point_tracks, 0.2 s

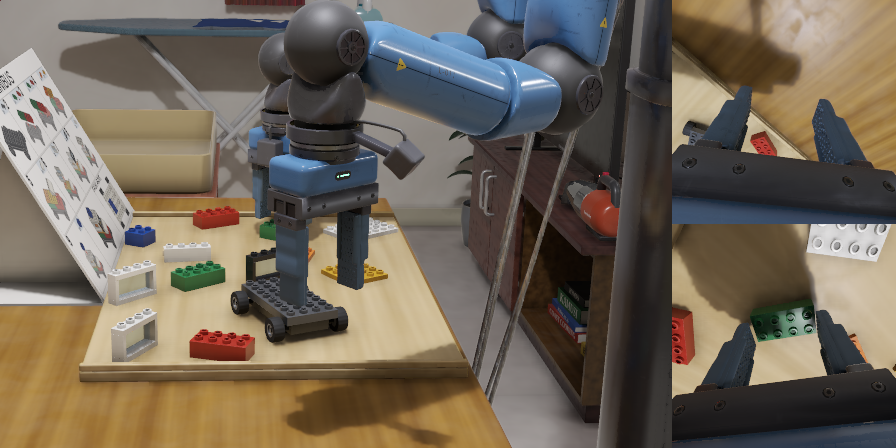R -77 -16 1634, -2 96 28, 85 17 -50, 62. L -13 54 1052, -2 96 27, -73 17 -66, 62. Base. Camera 482, 2 -96 -27
0: (283.3, 131.1, 1.601)
1: (259.6, 207.5, 1.655)
2: (306.0, 216.5, 1.614)
10: (323.4, 156.0, 1.019)
11: (288.3, 290.3, 1.025)
12: (353.0, 272.1, 1.079)
base: (0.000, 0.000, 0.000)

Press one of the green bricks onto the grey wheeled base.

0: (283.2, 135.3, 1.603)
1: (259.5, 211.6, 1.657)
2: (305.9, 220.6, 1.616)
10: (323.5, 155.9, 1.019)
11: (288.5, 290.2, 1.025)
12: (353.2, 272.0, 1.079)
